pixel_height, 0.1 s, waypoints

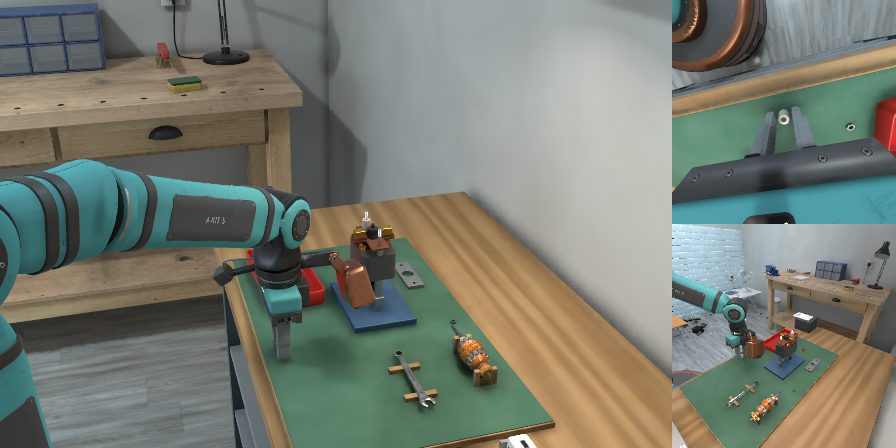R -91 701 1027, 0 100 0, -26 0 96, 23. Camera 728, 0 43 90, 100 1 0

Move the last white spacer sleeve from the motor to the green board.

R282327060500499500500
